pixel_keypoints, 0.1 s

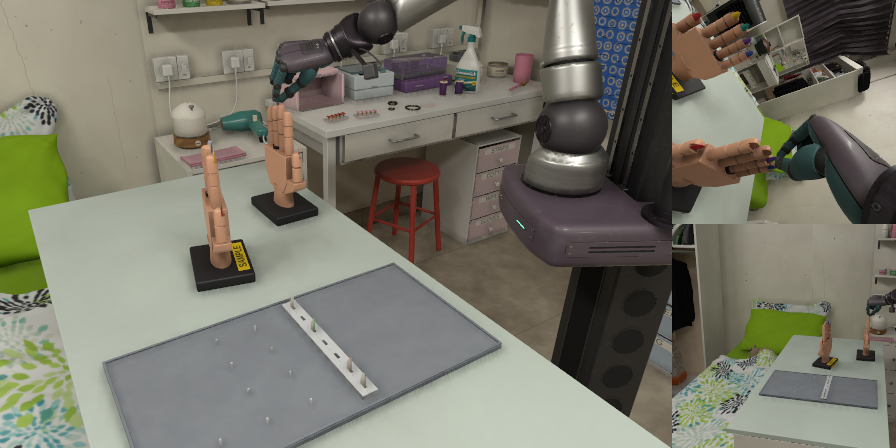R -111 -255 1096, -47 56 68, -84 -7 -53, 0, tips 15 42 124, 16 53 126, 6 44 63, -10 43 56, -22 42 51. Base. Camera 528, 0 -89 -46

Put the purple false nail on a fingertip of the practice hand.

R468248504448318505439316505t501509497i501491497m500500500r500500500l500500500
